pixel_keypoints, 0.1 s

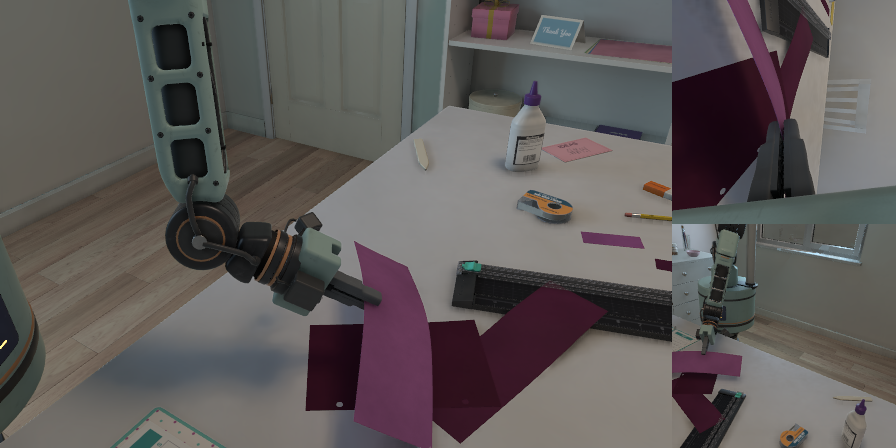R 60 99 663, 88 41 24, 47 -74 -47, 1. Camera 511, -3 -85 -53

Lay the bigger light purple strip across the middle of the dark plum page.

R466611505550673507558659510
